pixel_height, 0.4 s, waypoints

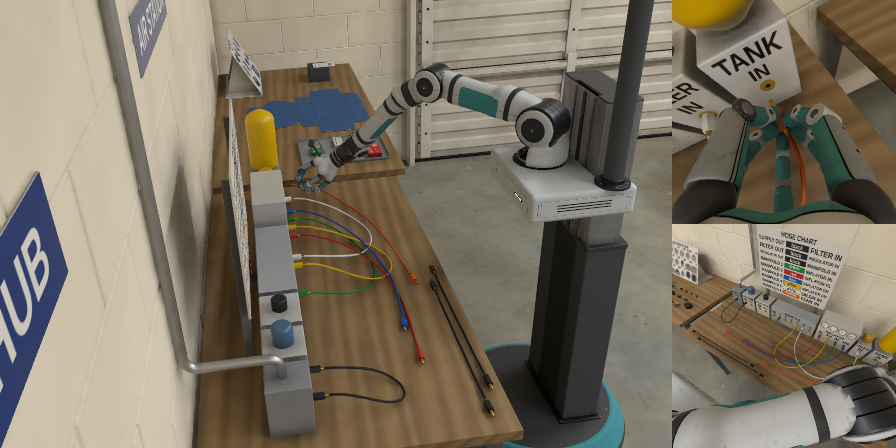R -177 1057 2177, -82 58 5, 56 78 28, 16, tips 0 -20 146, 11 -4 142, 9 10 143, -9 10 143, -12 -5 143. Base. Camera 1118, -3 49 87, 100 5 0

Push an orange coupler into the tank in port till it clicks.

R296183064501504486499t500528481i470511474m480474472r521475473l530511474 B500500500
